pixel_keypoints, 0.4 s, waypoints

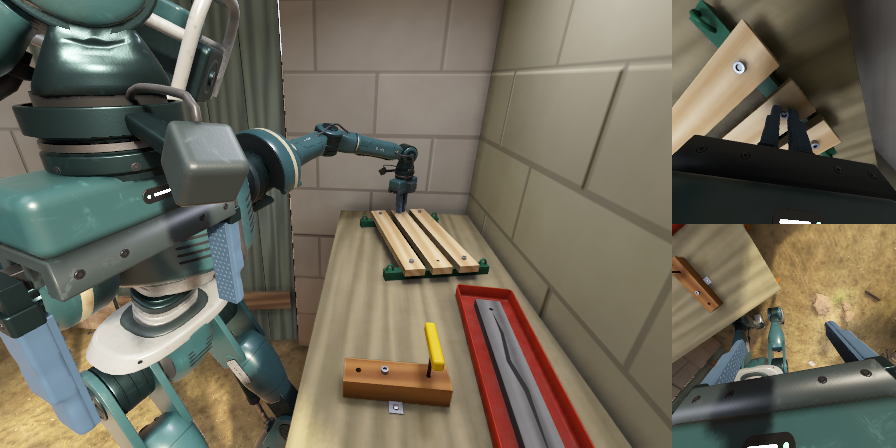R -116 76 222, 0 91 41, -42 37 -83, 110. L 242 -55 1193, -1 91 42, 73 -28 63, 12. Base. Camera 1322, 0 -91 -41

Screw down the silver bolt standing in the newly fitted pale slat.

R288409501 L566430499566477490560476510 B499500500
